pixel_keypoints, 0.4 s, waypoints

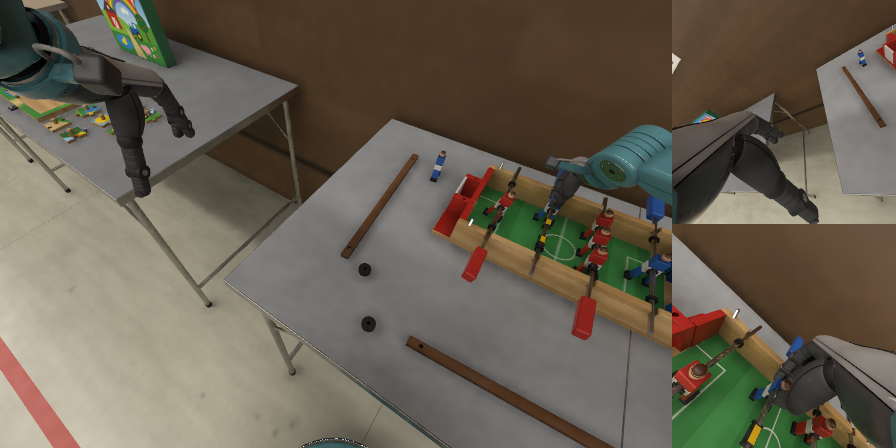R 476 -53 650, -1 62 79, 54 -66 52, 12, tips 15 33 124, 21 60 125, 4 60 125. L -214 -87 377, 0 65 76, -8 76 -65, 96, tips 15 12 123, 21 -106 124, 4 -106 125. Base. Camera 556, 0 -63 -77

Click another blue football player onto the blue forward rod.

R756396500717470497720454502t500499500i500501500m500502500 L275240500 B500500500
